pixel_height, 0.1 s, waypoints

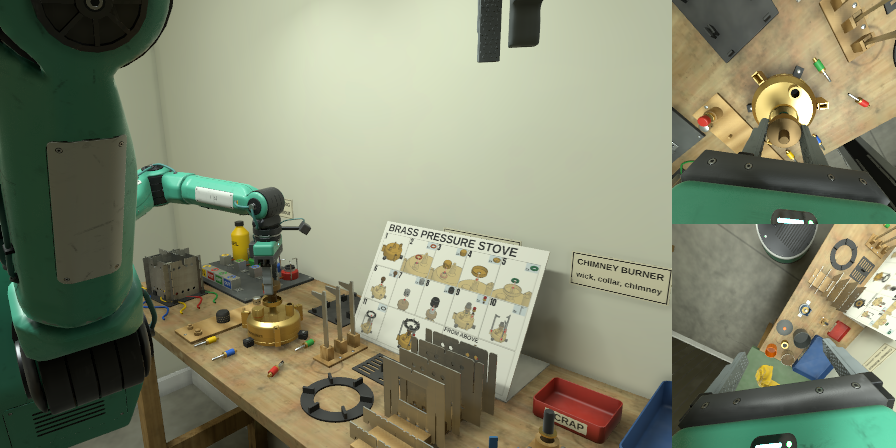R 146 -53 429, 0 100 0, 10 0 100, 110. L -176 415 1097, 0 100 0, -8 0 -100, 45. Base. Camera 548, -1 23 97, 100 4 0

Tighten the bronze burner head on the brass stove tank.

R503040602 L271285133500536500492 B500501500
